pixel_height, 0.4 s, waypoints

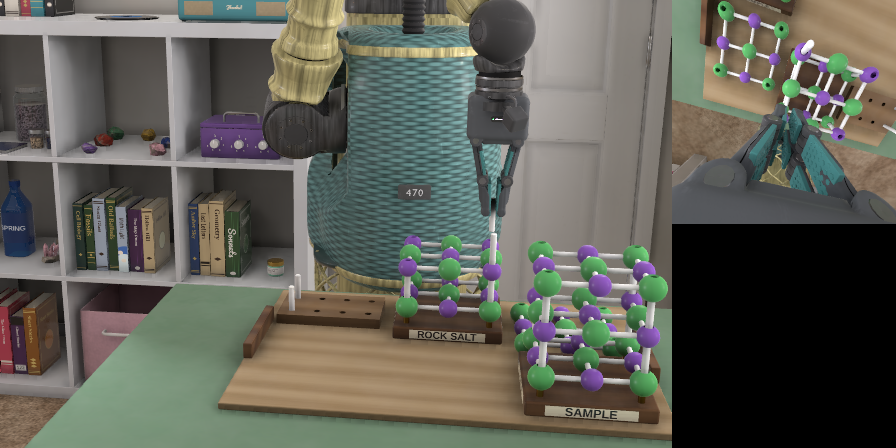R 220 312 1254, 0 100 0, -99 0 14, 7. Camera 490, 0 27 96, 100 -1 0

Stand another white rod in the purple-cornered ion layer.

R492202174500500500493
